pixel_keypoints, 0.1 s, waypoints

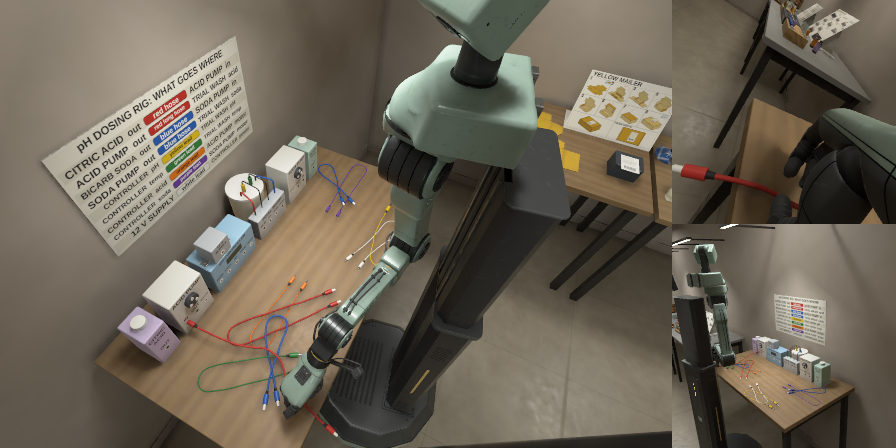R -88 491 994, -4 67 74, -73 48 -48, 12, tips 22 34 129, 23 78 130, 8 53 89, -13 48 80. Base. Camera 1976, 3 -62 -78

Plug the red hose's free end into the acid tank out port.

R465748522472761521461776518t500500500i499501500m500500500r500500499
